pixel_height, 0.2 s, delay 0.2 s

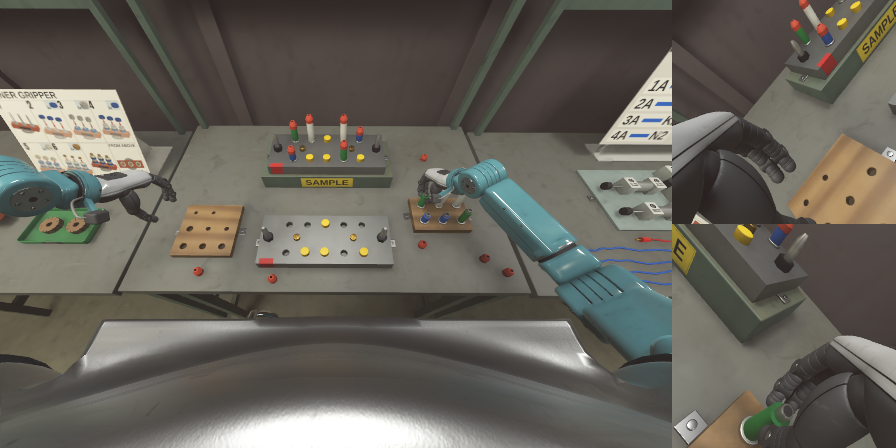R 281 565 427, 0 100 0, -17 0 99, 14, tips 15 32 124, 24 61 125, 6 60 125. L -420 444 305, 0 100 0, -23 0 -97, 45, tips 15 -16 124, 24 -77 125, 7 -77 125. Base. Head 0 60. Camera 636, 0 87 50, 100 0 0

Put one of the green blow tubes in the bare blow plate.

R426191098500499500486t502515495i499491498m500492497 L160206192500500500499t500500500i500500500m500500500
